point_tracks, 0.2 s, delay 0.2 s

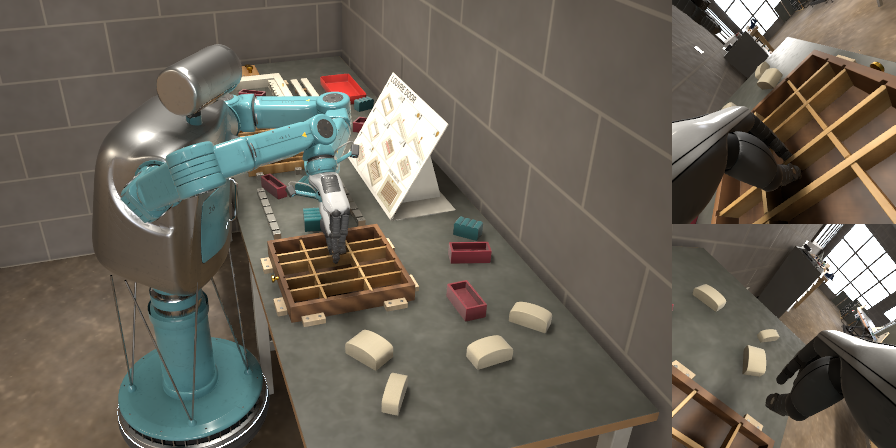R 4 29 1458, 3 87 49, 25 47 -85, 7, tips 15 31 124, 15 63 125, 6 43 74. L -3 79 1693, 5 88 48, -33 -44 84, 0, tips 16 -36 125, 16 -57 125, 7 -45 63. Base. Camera 978, -2 -86 -52
0: (335.5, 185.2, 1.399)
1: (335.4, 233.6, 1.470)
2: (338.7, 240.0, 1.447)
3: (0.015, 0.031, 0.124)
4: (0.015, 0.063, 0.125)
5: (0.006, 0.043, 0.074)
10: (331.0, 211.7, 1.635)
11: (332.3, 253.5, 1.701)
12: (335.0, 257.4, 1.684)
13: (0.016, -0.036, 0.125)
14: (0.016, -0.057, 0.125)
15: (0.007, -0.045, 0.063)
base: (0.000, 0.000, 0.000)

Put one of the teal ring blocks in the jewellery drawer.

0: (335.4, 185.1, 1.399)
1: (335.3, 233.5, 1.470)
2: (338.6, 239.9, 1.447)
3: (0.014, 0.030, 0.124)
5: (0.006, 0.044, 0.073)
10: (330.9, 211.5, 1.635)
11: (331.6, 252.5, 1.704)
12: (335.5, 258.2, 1.680)
13: (0.016, -0.030, 0.125)
14: (0.015, -0.063, 0.125)
15: (0.007, -0.044, 0.070)
